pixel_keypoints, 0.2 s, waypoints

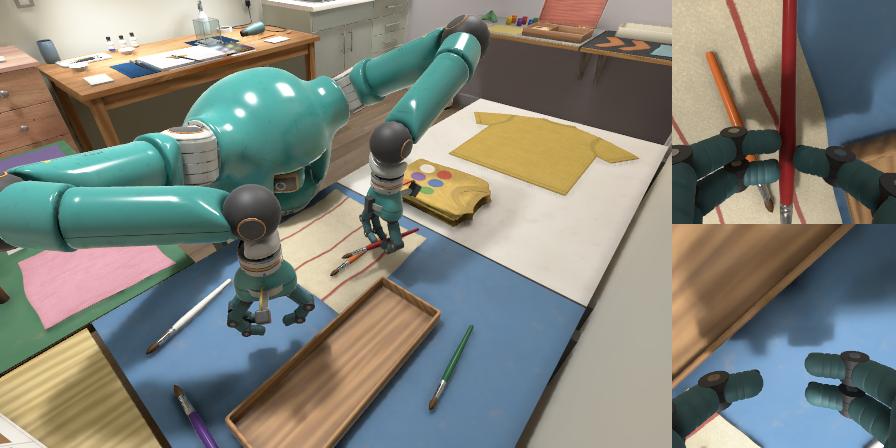R -102 168 608, 2 78 63, -99 12 -12, 27, tips 0 -23 129, 12 22 130, -12 22 130. L 94 44 775, 0 78 63, 45 56 -69, 7, tips 0 14 129, 12 -10 130, -12 -9 130. Base. Camera 576, -1 -78 -63

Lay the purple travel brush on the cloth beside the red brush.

R406604445434673457405686447t500499501i500500500m500500500 L536454520536526521529519514t500497499i500503499m500503498 B500500500
